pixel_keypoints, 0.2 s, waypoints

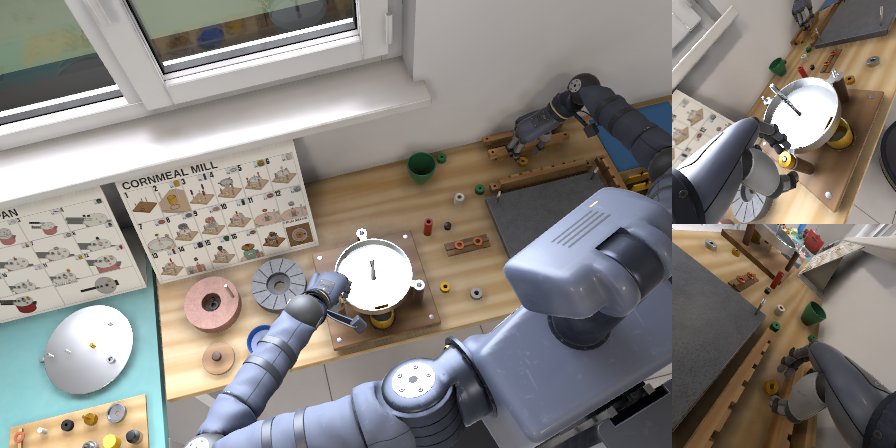R 501 -187 1488, 9 48 87, -97 24 -3, 36, tips 15 22 124, 24 73 125, 7 72 125, -10 40 66, -22 39 59. L 5 176 1258, 9 48 87, -32 84 -43, 34, tips 15 -22 124, 24 -71 125, 6 -71 125, -10 -40 66, -21 -39 59. Base. Camera 1307, -9 -47 -88

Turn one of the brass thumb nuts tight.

R698350500697390499679397500t500500501i500500500m500500500r500500500l500500500 L496584500507627502496604498t500489498i500507499m500506499r500500499l500500500 B500500501
